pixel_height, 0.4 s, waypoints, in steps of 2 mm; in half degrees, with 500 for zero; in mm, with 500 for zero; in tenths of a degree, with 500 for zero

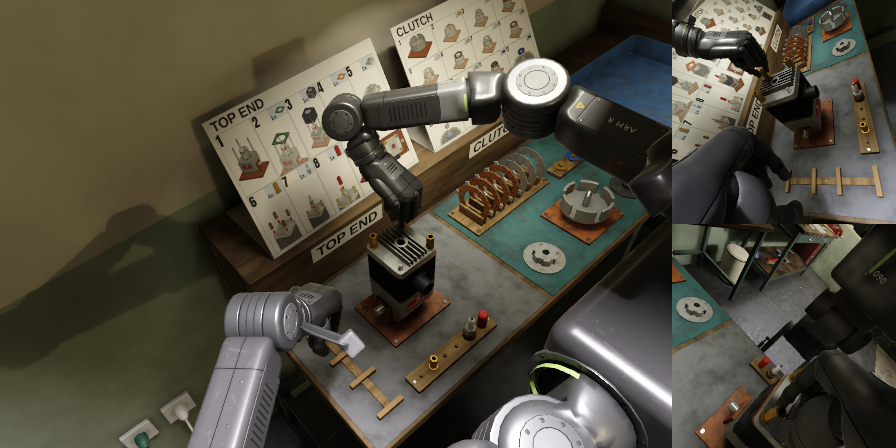R 54 704 685, 0 100 1, 79 1 -61, 0, tips 14 36 124, 16 59 126, 6 44 71, -10 40 63, -21 40 57. L -81 695 420, 0 100 0, -37 0 -93, 13, tips 15 -27 124, 15 -67 126, 7 -43 74, -10 -40 66, -21 -39 60. Base. Camera 1787, -7 72 69, 100 10 0

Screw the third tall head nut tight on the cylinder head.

R401213541500607500500t502516495i503482493m500500495r500500495l501501497 L327338546500500500501t500500500i500500500m500500500r500500500l500500500 B500500500
